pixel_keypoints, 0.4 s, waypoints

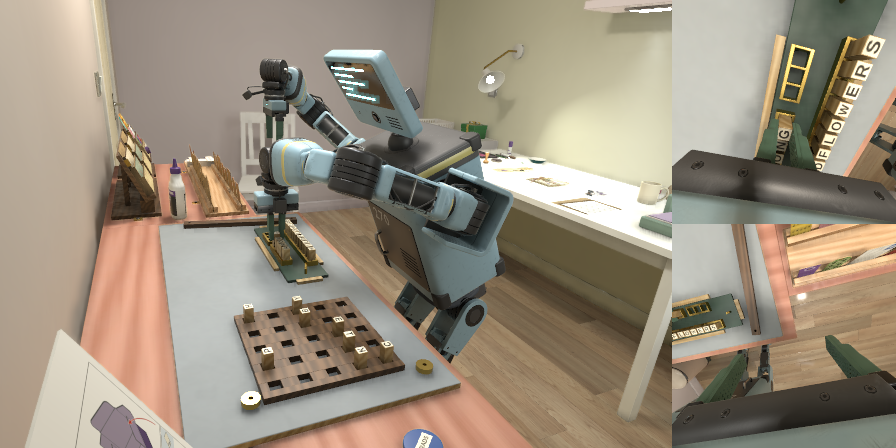R -202 -284 1471, -4 94 35, -39 -33 86, 110. L -163 29 1228, -5 94 35, 92 -10 38, 16. Base. Camera 1509, 4 -94 -35

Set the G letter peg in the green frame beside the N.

R438314500 L440455501449516504430519499 B500500500
